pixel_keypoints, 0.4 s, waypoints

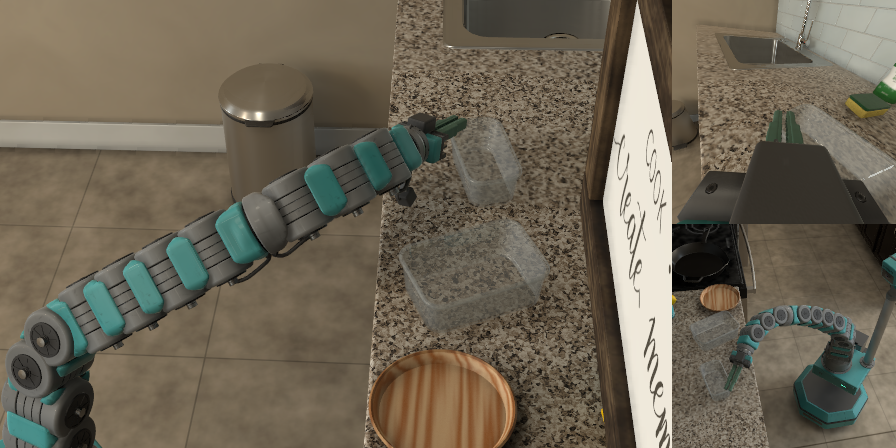R 195 -164 1822, 57 -32 76, 82 31 -48, 5. Camera 2108, -4 -73 -68

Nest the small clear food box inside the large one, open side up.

R578371493615343491626349492
